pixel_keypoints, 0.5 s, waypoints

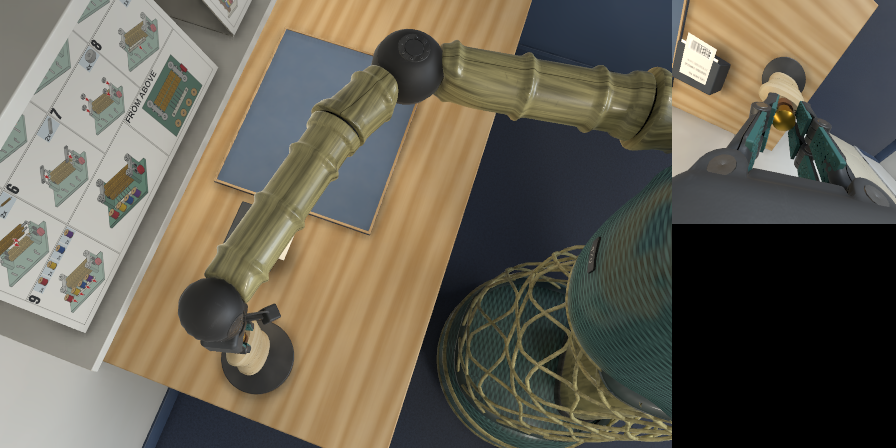R -171 191 1047, 0 33 95, -10 94 -32, 25. Base. Camera 1369, 0 -32 -95

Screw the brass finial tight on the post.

R389648500409658495391672504 B500500500
